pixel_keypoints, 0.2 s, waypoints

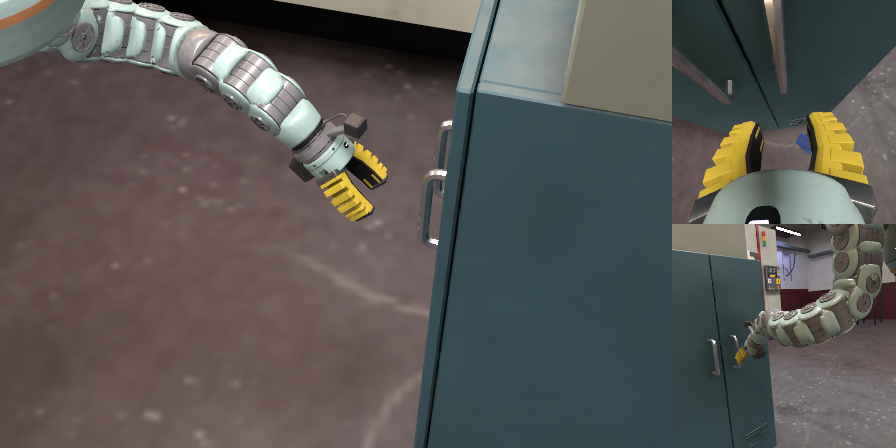R 46 -43 1516, 68 65 33, -31 67 -68, 48. Camera 1762, 1 -67 -75

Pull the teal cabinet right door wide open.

R484372503554435493537478497
